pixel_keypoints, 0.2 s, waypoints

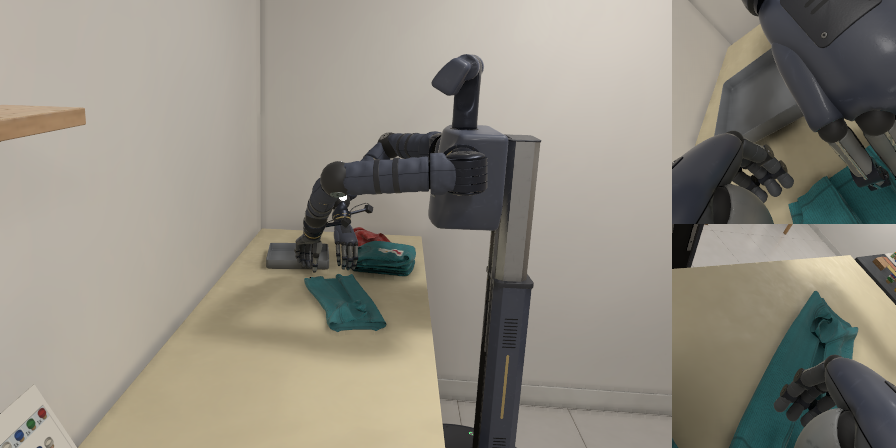R 46 134 2185, -3 97 25, 24 25 -94, 34, tips 15 23 124, 21 71 125, 4 71 125, -13 71 121, -28 73 109. L -76 139 2155, -3 97 25, 24 24 -94, 34, tips 15 -22 124, 21 -71 125, 4 -71 125, -12 -72 122, -27 -74 109. Base. Camera 726, 3 -97 -24

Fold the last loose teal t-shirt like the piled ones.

R514507500512555498515561502t500499500i500501500m500500500r500500501l500500500 L477509500t500500500i500500500m500500500r500500499l500500500 B500500500
